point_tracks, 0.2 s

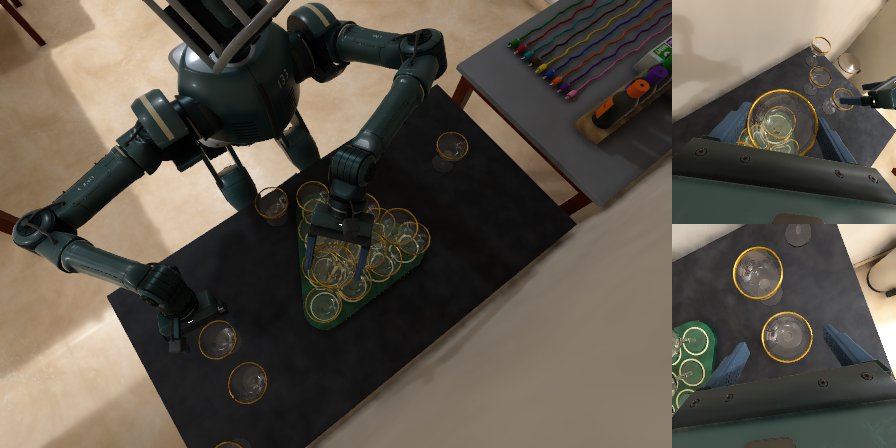R -281 250 846, 19 66 73, -89 43 -16, 104. L -5 85 743, -17 89 43, -97 -22 6, 87. Base. Camera 1044, 1 -33 -94
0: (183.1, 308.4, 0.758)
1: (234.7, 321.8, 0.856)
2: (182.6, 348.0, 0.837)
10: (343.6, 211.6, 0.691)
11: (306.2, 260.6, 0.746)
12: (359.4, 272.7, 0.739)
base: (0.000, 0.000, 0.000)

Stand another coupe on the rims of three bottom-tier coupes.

0: (183.1, 308.3, 0.758)
1: (234.8, 321.7, 0.856)
2: (182.6, 348.0, 0.836)
10: (343.6, 215.9, 0.715)
11: (308.5, 263.2, 0.770)
12: (357.4, 274.5, 0.764)
